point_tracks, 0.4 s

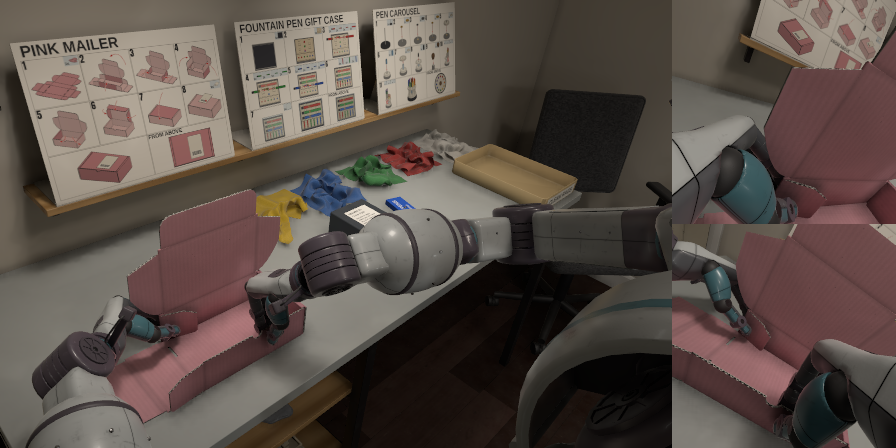R -127 202 1003, -10 84 54, -68 -45 58, 0, tips 20 46 153, 27 63 155, 5 64 154. L -321 189 1016, 55 23 81, 68 45 -58, 5, tips 21 -38 153, 30 -64 155, 6 -63 154. Base. Camera 763, 10 -85 -52
0: (269.3, 281.0, 0.938)
1: (270.1, 334.4, 0.997)
2: (263.6, 328.2, 1.009)
3: (0.020, 0.046, 0.153)
4: (0.027, 0.063, 0.155)
5: (0.005, 0.064, 0.154)
10: (108.2, 317.6, 0.919)
11: (167.9, 326.8, 1.009)
12: (161.3, 319.3, 1.024)
13: (0.021, -0.038, 0.153)
14: (0.030, -0.064, 0.155)
15: (0.006, -0.063, 0.154)
base: (0.000, 0.000, 0.000)

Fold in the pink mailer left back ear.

0: (269.4, 283.7, 0.943)
1: (270.5, 336.8, 1.001)
2: (264.0, 330.6, 1.013)
3: (0.025, 0.076, 0.140)
4: (0.029, 0.042, 0.145)
5: (0.007, 0.054, 0.149)
10: (109.1, 318.3, 0.921)
11: (168.8, 327.5, 1.010)
12: (162.0, 319.8, 1.025)
13: (0.021, -0.036, 0.152)
14: (0.030, -0.064, 0.154)
15: (0.006, -0.062, 0.153)
